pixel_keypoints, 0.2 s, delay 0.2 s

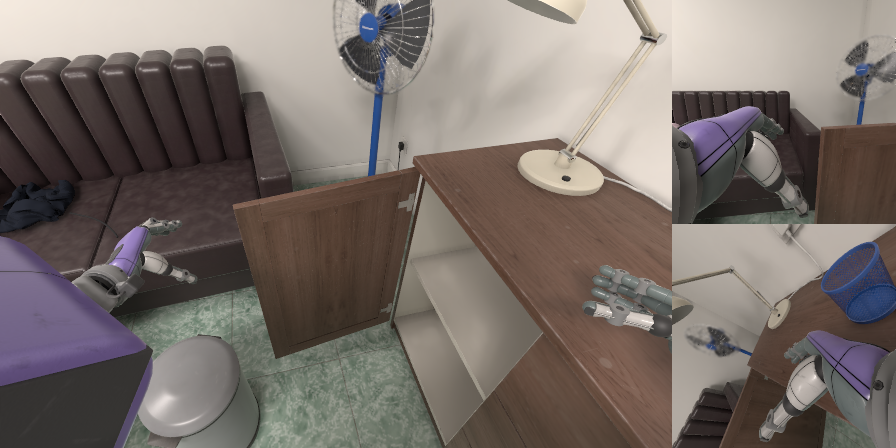R 322 81 383, -70 -35 62, 70 -20 69, 96, tips 15 -12 123, 21 106 124, 4 106 125, -13 107 122. L -291 51 602, 42 14 90, 44 83 -34, 96, tips 15 12 123, 21 -106 124, 4 -106 125, -13 -107 122. Camera 1208, 0 -74 -67

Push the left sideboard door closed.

R888687500 L347467638391537613384465617t500500500
